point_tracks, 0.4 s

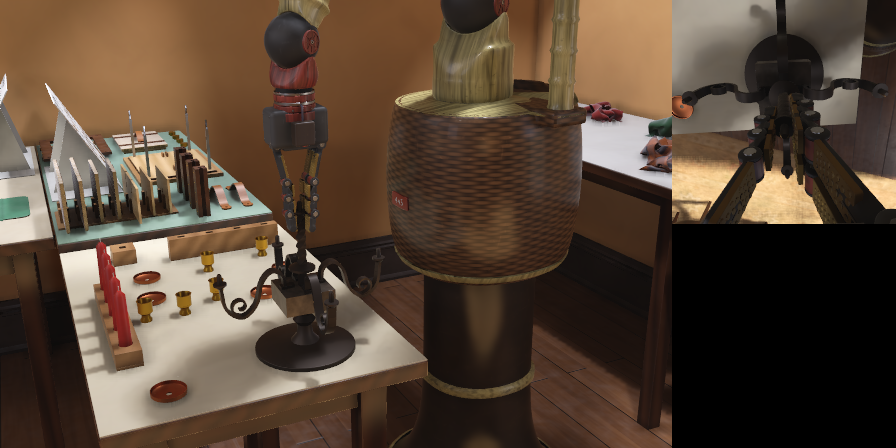R -58 -10 1243, 3 95 32, 93 -14 33, 13. Base. Camera 1378, -3 -95 -32
0: (295.4, 143.5, 1.204)
1: (288.8, 218.4, 1.237)
2: (308.3, 215.6, 1.248)
base: (0.000, 0.000, 0.000)

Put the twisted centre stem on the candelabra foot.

0: (295.8, 146.6, 1.206)
1: (293.3, 220.7, 1.241)
2: (305.1, 218.9, 1.248)
